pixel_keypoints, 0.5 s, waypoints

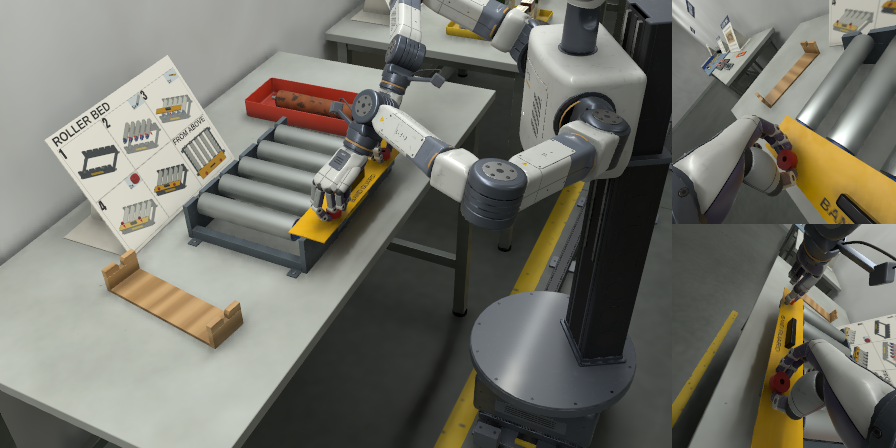R 105 -162 1730, 5 79 61, -66 49 -57, 27, tips 15 25 124, 24 67 126, 6 67 125, -10 40 66, -21 39 59. L -5 -29 1563, 5 80 60, 78 -41 47, 28, tips 15 -24 124, 24 -66 125, 6 -67 126, -10 -40 66, -21 -39 60. Base. Camera 1032, -5 -79 -60

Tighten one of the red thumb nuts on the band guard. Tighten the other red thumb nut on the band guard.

R544322500552392490540392508t507546478i496475490m499480490r500500494l501500496 L493404500503480490490476509t505453477i496523490m499523489r500500495l501500495 B500500500
